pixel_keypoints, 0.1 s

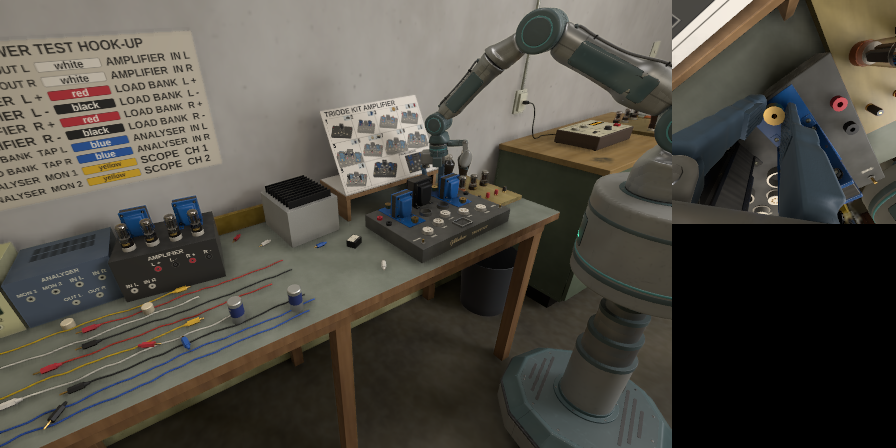R 391 -138 1295, 13 87 47, 93 5 -35, 23. Base. Camera 589, -7 -87 -49

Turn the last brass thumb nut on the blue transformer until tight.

R600400500595445500603447495 B500500500
